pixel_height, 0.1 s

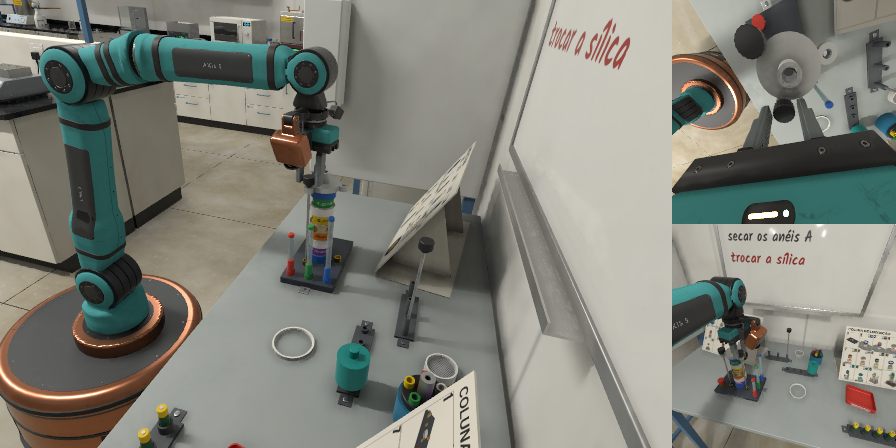R -35 340 811, 0 100 0, 91 0 -41, 36. Camera 588, 3 49 87, 100 -7 0

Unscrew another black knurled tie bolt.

R308177248500564500500
